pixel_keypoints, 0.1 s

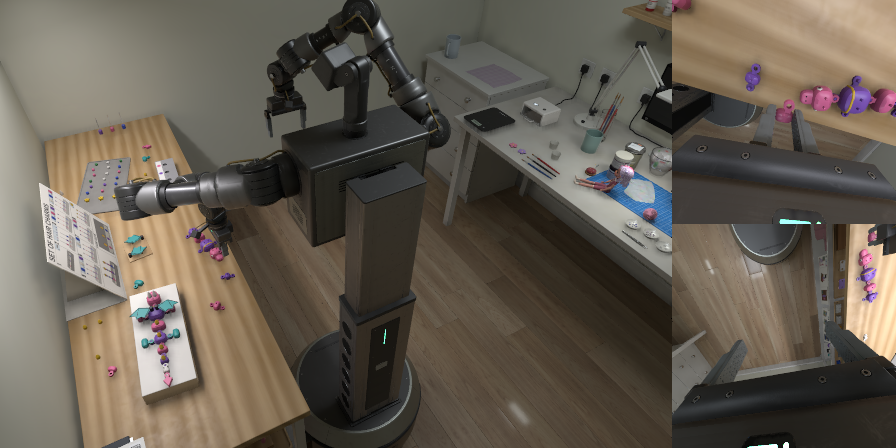R -167 -325 1654, 0 73 68, -89 32 -34, 110. L -396 91 1704, 1 74 68, -54 -57 62, 23. Base. Camera 1299, 0 -73 -68

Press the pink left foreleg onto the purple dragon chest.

R448309500 L379486523383521517386526526
